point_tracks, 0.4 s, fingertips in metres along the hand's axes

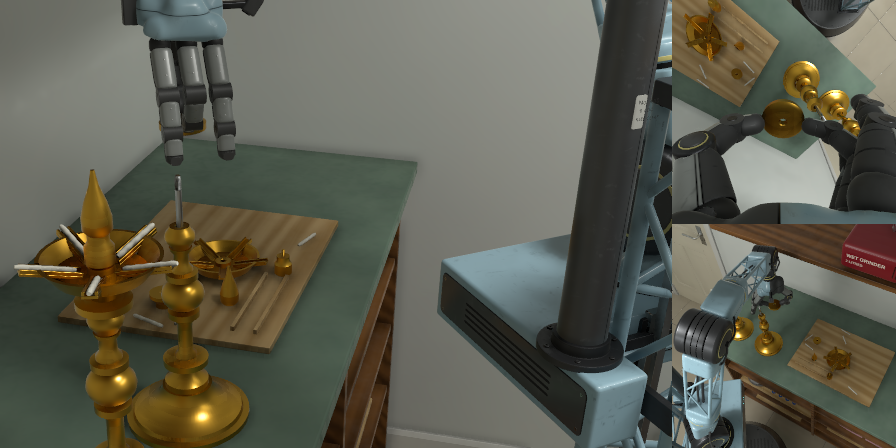R -188 -129 1133, -4 90 43, 35 42 -84, 46, tips 0 -37 161, 30 95 176, 0 33 161, -30 95 176. Base. Camera 756, 3 -90 -43
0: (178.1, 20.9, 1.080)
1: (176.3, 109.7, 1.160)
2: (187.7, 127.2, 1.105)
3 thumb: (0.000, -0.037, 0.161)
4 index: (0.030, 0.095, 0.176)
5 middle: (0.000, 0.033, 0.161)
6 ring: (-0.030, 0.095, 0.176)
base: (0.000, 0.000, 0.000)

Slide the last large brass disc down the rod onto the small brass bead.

0: (156.5, 36.6, 1.020)
1: (152.2, 132.4, 1.090)
2: (170.3, 146.0, 1.051)
3 thumb: (0.000, -0.022, 0.154)
4 index: (0.030, 0.096, 0.175)
5 middle: (0.000, 0.010, 0.151)
6 ring: (-0.030, 0.095, 0.177)
